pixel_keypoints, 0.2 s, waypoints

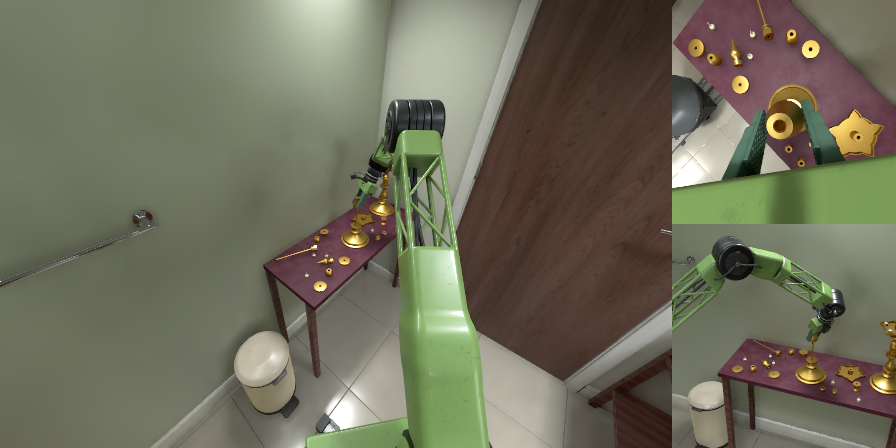R 96 -88 1143, -43 81 41, -30 -55 78, 42. Base. Head -9 35. Camera 1504, 0 -81 -58

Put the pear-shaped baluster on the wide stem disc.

R531440503520476508516469498 E501500
